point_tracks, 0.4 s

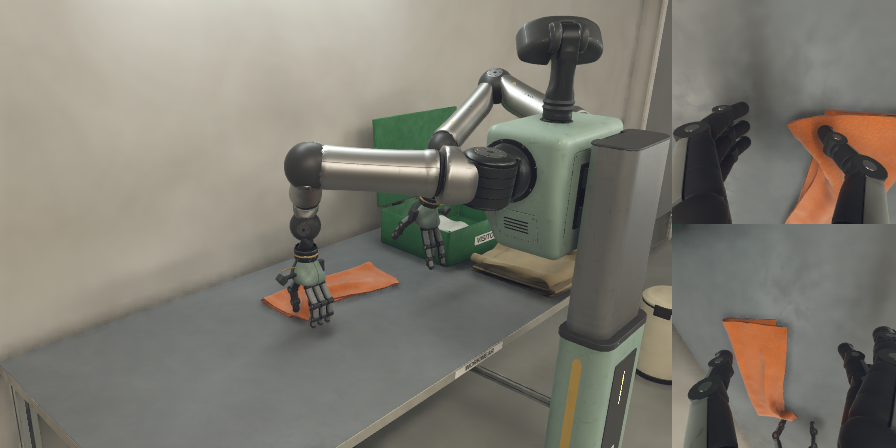R 216 67 1880, -24 84 48, 61 52 -60, 125, tips 0 -71 147, 23 97 134, 0 71 147, -23 96 135. L -72 225 1693, 2 95 31, -66 -22 72, 79, tips 0 49 145, 23 -48 147, 0 -47 147, -23 -47 147. Base. Camera 814, 2 -94 -34
0: (424.5, 210.5, 1.822)
1: (394.3, 233.2, 1.923)
2: (429.2, 260.7, 1.837)
3: (0.000, -0.071, 0.147)
4: (0.023, 0.097, 0.134)
5: (0.000, 0.071, 0.147)
6: (-0.023, 0.096, 0.135)
10: (305.6, 267.6, 1.656)
11: (295.0, 305.4, 1.728)
12: (319.5, 317.6, 1.657)
13: (0.000, 0.049, 0.145)
14: (0.023, -0.048, 0.147)
15: (0.000, -0.047, 0.147)
16: (-0.023, -0.047, 0.147)
base: (0.000, 0.000, 0.000)

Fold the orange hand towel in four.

0: (424.1, 210.8, 1.822)
1: (393.5, 233.5, 1.922)
2: (429.7, 260.9, 1.837)
3: (0.000, -0.073, 0.146)
4: (0.023, 0.102, 0.129)
5: (0.000, 0.070, 0.148)
6: (-0.023, 0.102, 0.129)
10: (305.5, 267.6, 1.656)
11: (294.8, 305.3, 1.729)
12: (319.4, 317.7, 1.657)
14: (0.023, -0.047, 0.147)
